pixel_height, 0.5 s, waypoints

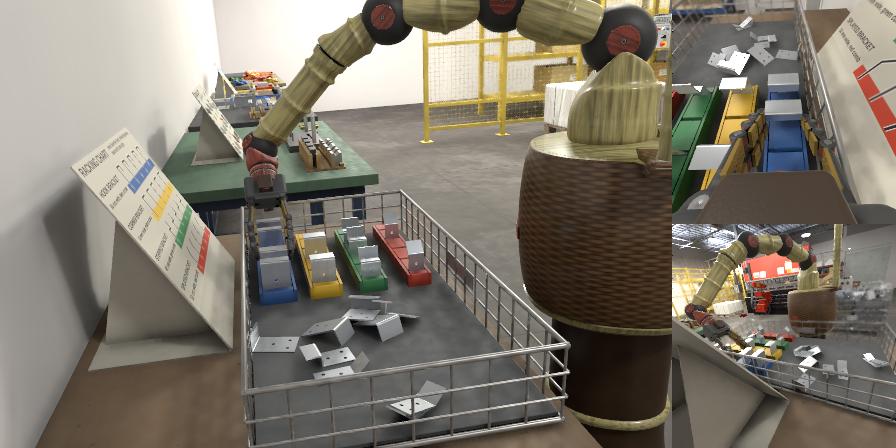R -161 416 1123, 12 65 -75, -99 0 -16, 55. Base. Camera 500, -2 31 95, 100 6 0

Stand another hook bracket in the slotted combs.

R272248084501501500511 B500500500
